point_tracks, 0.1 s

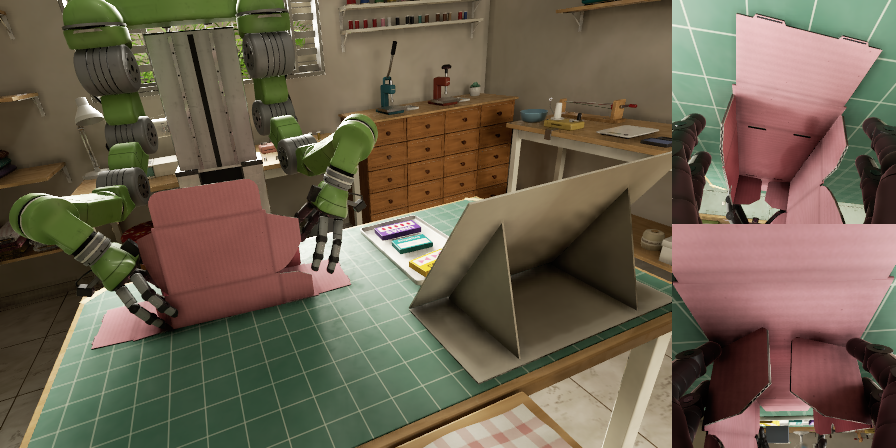R -333 148 762, 63 63 46, -28 -37 89, 104, tips 18 -60 146, 18 60 147, -18 71 144, -18 -69 145. L -58 54 816, -38 90 22, 45 39 -80, 126, tips 19 74 147, 18 -74 147, -18 -74 147, -18 74 147. Base. Camera 453, -9 -91 -41
0: (114.1, 262.3, 0.706)
1: (164.6, 315.1, 0.707)
2: (171.1, 281.4, 0.817)
3: (0.018, -0.060, 0.146)
4: (0.018, 0.060, 0.147)
5: (-0.018, 0.071, 0.144)
6: (-0.018, -0.069, 0.145)
10: (329.4, 197.0, 0.790)
11: (322.6, 264.4, 0.758)
12: (295.4, 234.1, 0.875)
13: (0.019, 0.074, 0.147)
14: (0.018, -0.074, 0.147)
15: (-0.018, -0.074, 0.147)
16: (-0.018, 0.074, 0.147)
base: (0.000, 0.000, 0.000)

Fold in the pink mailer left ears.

0: (115.2, 264.8, 0.708)
1: (165.3, 317.8, 0.709)
2: (171.7, 283.3, 0.819)
3: (0.018, -0.059, 0.146)
5: (-0.018, 0.019, 0.145)
6: (-0.018, -0.018, 0.145)
10: (335.1, 200.4, 0.791)
11: (318.7, 265.7, 0.752)
12: (302.3, 236.4, 0.881)
13: (0.018, 0.073, 0.147)
14: (0.018, -0.073, 0.147)
